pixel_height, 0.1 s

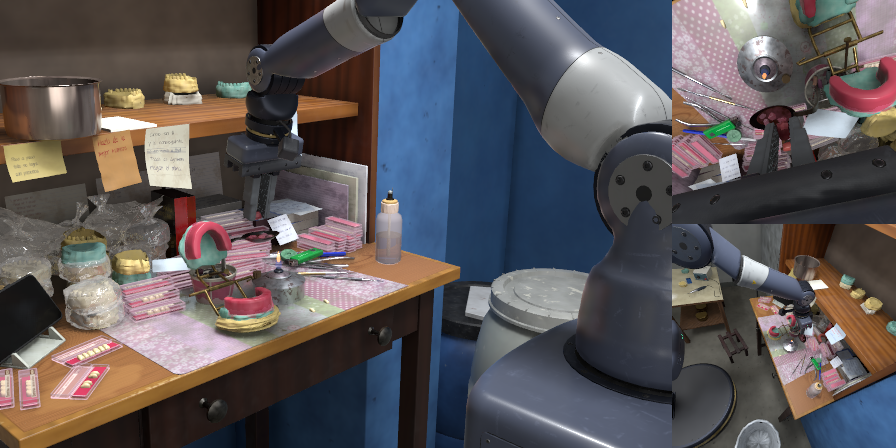R -118 310 1153, -15 97 17, -74 0 -67, 15. Camera 444, 0 28 96, 100 -1 0

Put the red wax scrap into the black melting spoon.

R257212128500500500496
